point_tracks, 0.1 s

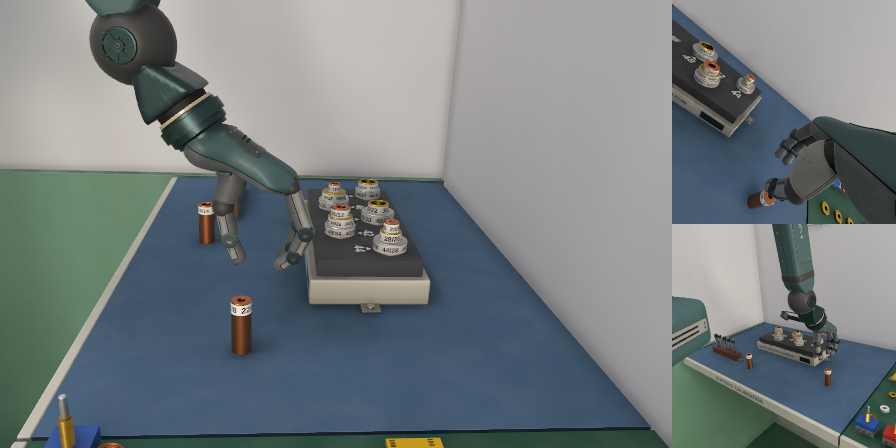R -79 31 645, -4 94 34, 100 6 -5, 30, tips 15 25 124, 24 69 125, 6 69 125. Camera 356, 5 -94 -34
0: (259.6, 138.9, 0.604)
1: (235.9, 250.9, 0.646)
2: (283.3, 254.0, 0.644)
3: (0.015, 0.025, 0.124)
4: (0.024, 0.069, 0.125)
5: (0.006, 0.069, 0.125)

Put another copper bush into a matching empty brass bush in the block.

0: (238.9, 146.4, 0.588)
1: (216.2, 260.4, 0.631)
2: (264.3, 264.3, 0.627)
3: (0.015, 0.024, 0.124)
